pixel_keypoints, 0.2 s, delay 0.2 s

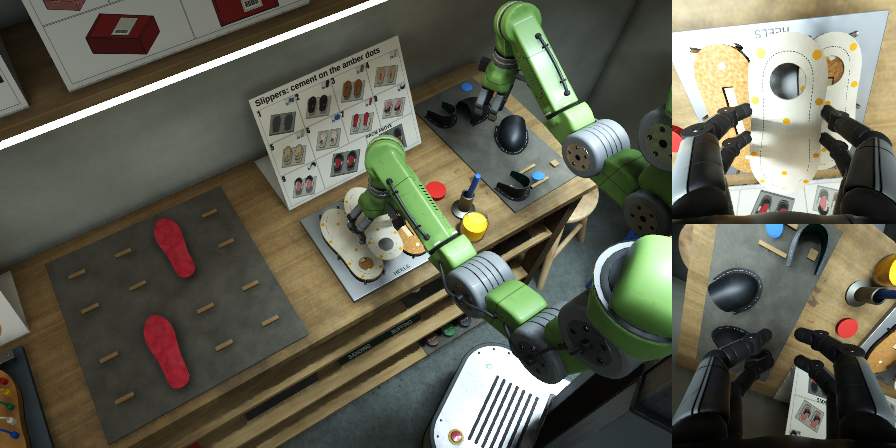R 378 -283 1386, 0 54 84, -52 72 -46, 24, tips 18 -20 147, 18 20 146, -18 20 147, -18 -20 147. L 98 6 1332, 0 55 84, -91 35 -23, 73, tips 19 47 147, 18 -42 147, -18 -46 146, -18 51 147. Base. Camera 1192, 0 -54 -84

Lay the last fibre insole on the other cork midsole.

R664271500655319500648335500t500500500i500500500m500500500r500500500 L543458500525511501555494498t500483499i500526496m500527497r500471498 B475425537
